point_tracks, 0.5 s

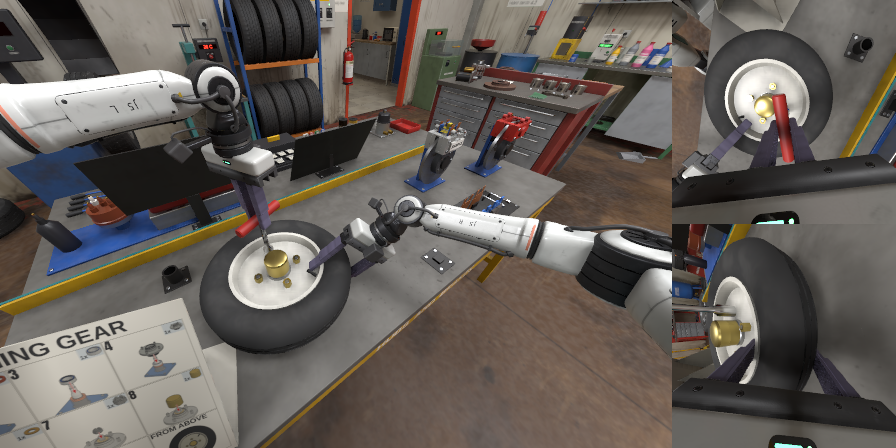R -18 124 585, -70 58 42, 71 45 54, 94. L -170 -8 499, 2 73 68, -88 -31 36, 21. Base. Head 0 43. Camera 1366, 0 -73 -68
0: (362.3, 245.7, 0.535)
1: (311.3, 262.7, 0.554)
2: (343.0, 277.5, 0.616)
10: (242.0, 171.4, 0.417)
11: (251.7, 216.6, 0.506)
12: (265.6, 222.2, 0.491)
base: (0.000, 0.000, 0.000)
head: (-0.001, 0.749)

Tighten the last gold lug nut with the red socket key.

0: (362.3, 245.8, 0.535)
1: (312.9, 263.5, 0.557)
2: (341.7, 277.0, 0.614)
10: (242.1, 171.3, 0.417)
11: (244.3, 213.3, 0.515)
12: (273.3, 225.3, 0.483)
